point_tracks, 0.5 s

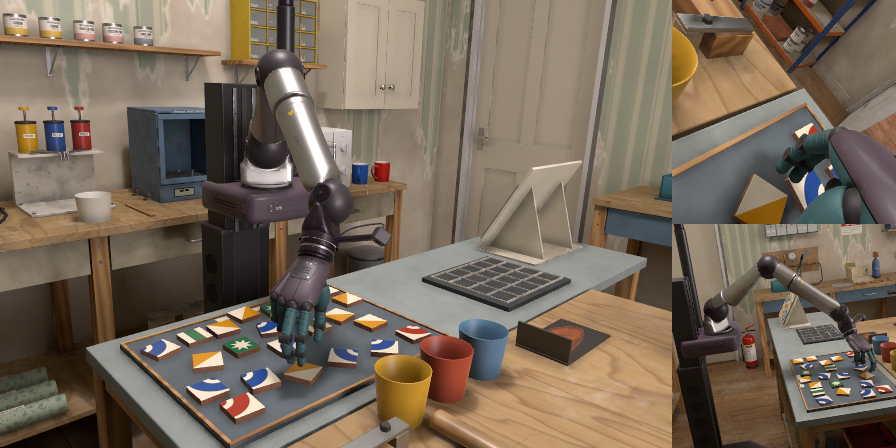R -45 191 853, -3 97 24, -39 21 -90, 64, tips 15 7 124, 24 86 125, 6 87 125, -10 40 66, -21 39 60. Base. Camera 1311, 3 -97 -24
0: (307.7, 272.0, 0.824)
1: (317.5, 333.7, 0.891)
2: (294.4, 355.7, 0.815)
3: (0.015, 0.007, 0.124)
4: (0.024, 0.086, 0.125)
5: (0.006, 0.087, 0.125)
6: (-0.010, 0.040, 0.066)
7: (-0.021, 0.039, 0.060)
base: (0.000, 0.000, 0.000)

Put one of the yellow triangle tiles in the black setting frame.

0: (304.4, 274.5, 0.816)
1: (313.9, 337.0, 0.882)
2: (290.4, 359.2, 0.806)
4: (0.024, 0.087, 0.125)
